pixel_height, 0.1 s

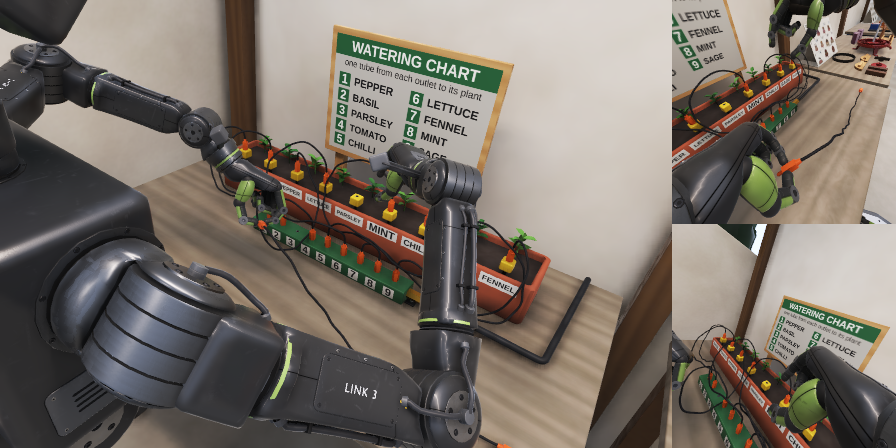R 114 396 735, -32 82 48, 6 -49 87, 23, tips 15 21 124, 15 73 125, 7 43 74, -10 40 66, -21 39 60. L -100 508 730, 12 86 -49, -94 -7 -35, 5, tips 19 -28 107, 20 -51 108, 7 -45 62, -10 -42 56, -22 -41 51. Base. Camera 664, 4 56 83, 100 -8 0

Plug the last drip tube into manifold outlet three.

R361185263513486500499t500500500i500500500m500500500r500500499l500500500 L272214184488513493495t499498498i500508495m500500500r500499499l500500500
